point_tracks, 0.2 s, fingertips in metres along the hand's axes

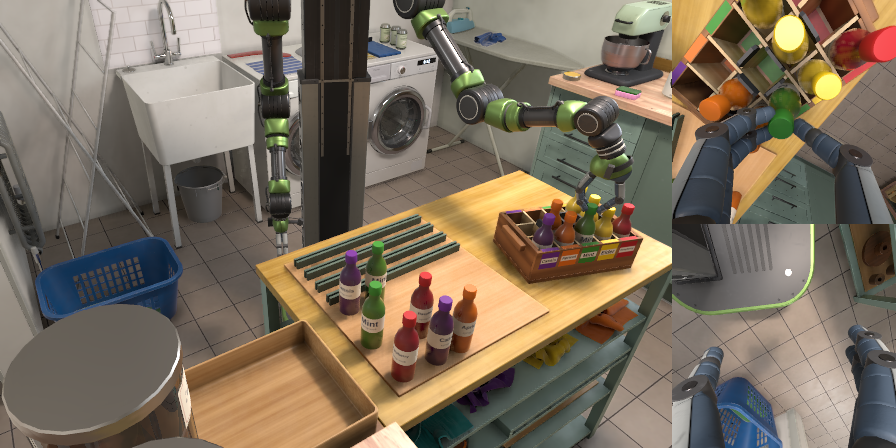R -204 93 1929, 0 88 48, 15 48 -87, 126, tips 0 -75 146, 12 74 147, -12 74 147. L 650 -45 1290, -6 81 58, 85 35 -39, 17, tips 0 16 145, 12 -17 146, -12 -17 146. Base. Camera 1731, 1 -83 -56
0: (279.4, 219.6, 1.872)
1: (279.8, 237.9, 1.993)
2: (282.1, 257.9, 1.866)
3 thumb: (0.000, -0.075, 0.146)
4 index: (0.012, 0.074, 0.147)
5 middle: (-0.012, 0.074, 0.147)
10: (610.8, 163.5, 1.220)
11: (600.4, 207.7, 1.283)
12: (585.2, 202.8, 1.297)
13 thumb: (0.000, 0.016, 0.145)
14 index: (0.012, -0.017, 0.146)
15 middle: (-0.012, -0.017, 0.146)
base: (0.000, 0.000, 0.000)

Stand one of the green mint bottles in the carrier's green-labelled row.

0: (279.3, 219.6, 1.872)
1: (279.8, 237.8, 1.993)
2: (282.0, 257.9, 1.866)
10: (608.1, 169.7, 1.230)
11: (595.0, 212.3, 1.295)
12: (586.1, 209.4, 1.304)
13 thumb: (0.000, 0.005, 0.141)
14 index: (0.012, -0.007, 0.142)
15 middle: (-0.012, -0.007, 0.142)
